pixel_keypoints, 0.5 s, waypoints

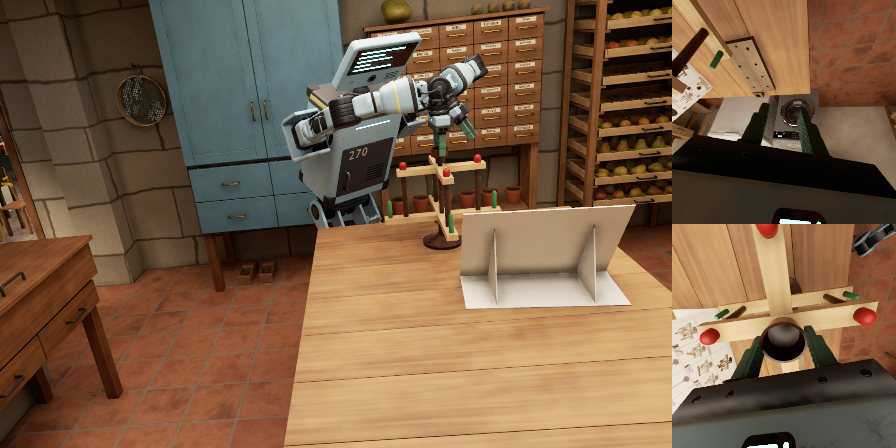R 347 -245 1713, 11 93 36, -6 -36 93, 55. L 506 -331 1908, 60 80 6, 43 -38 82, 40. Base. Camera 1567, -11 -93 -36

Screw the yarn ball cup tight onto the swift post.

R600336500594392513609387486 L615327500 B500500500
